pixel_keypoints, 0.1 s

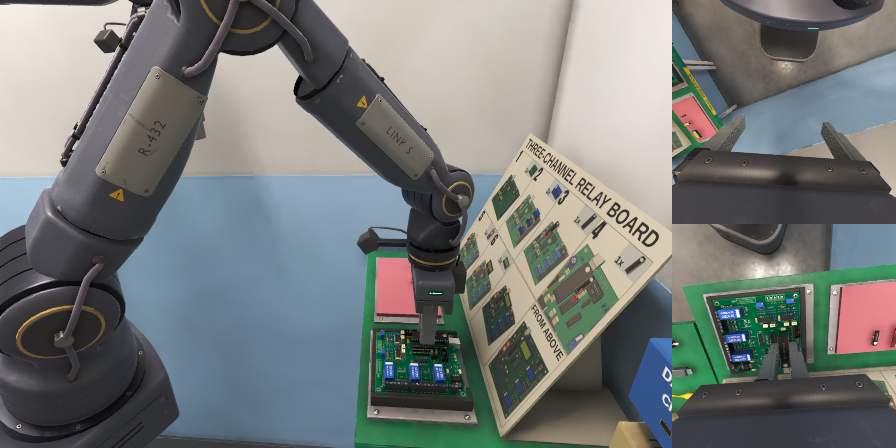R 135 158 596, 4 90 43, 11 -43 89, 14. L -283 -166 704, 4 90 43, -85 -19 49, 110. Base. Camera 460, -4 -90 -43

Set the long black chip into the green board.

R594554504590667507588647500 L324248500316353500365362500
